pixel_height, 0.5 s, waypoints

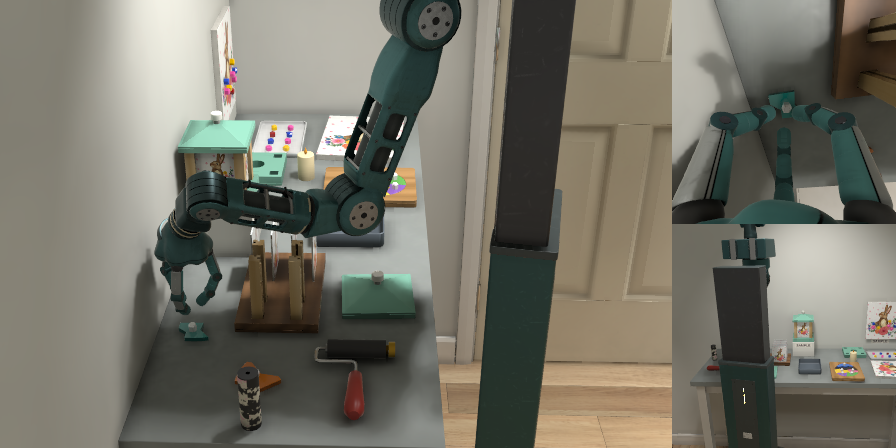R -269 907 1379, -1 100 1, 76 1 -65, 24, tips 0 -21 153, 18 10 152, -18 10 152. Base. Camera 974, -1 48 88, 100 1 0

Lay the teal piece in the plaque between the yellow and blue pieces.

R190321024499498499499t500501499i499500500m500500500 B500500500
